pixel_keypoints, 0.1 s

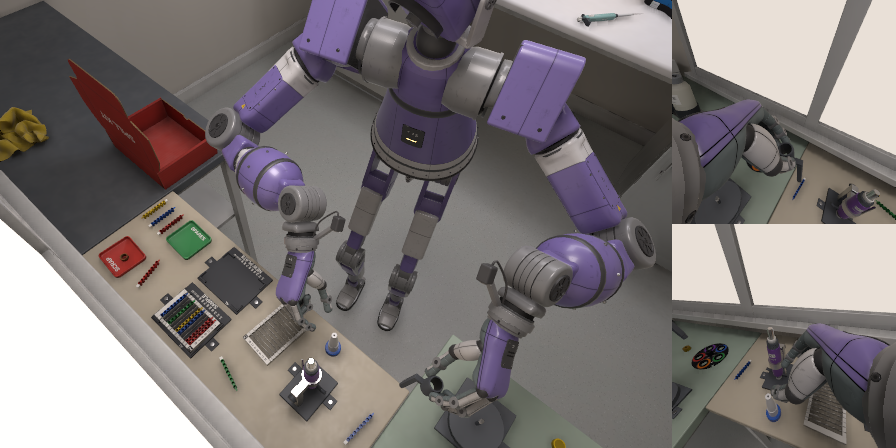R -33 179 805, 44 77 47, -63 64 -45, 19, tips 15 23 124, 15 70 126, 6 43 74, -10 40 66. L 154 245 635, -68 46 57, -10 -83 55, 20, tips 15 -29 125, 20 -65 125, 4 -64 125, -12 -60 122. Base. Camera 1737, 4 -55 -83

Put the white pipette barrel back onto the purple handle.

R452576546489629536478650537t500500500i500500500m500500500r500500499 L670705500597723494601750506t501490498i500506498m500503499r500500500
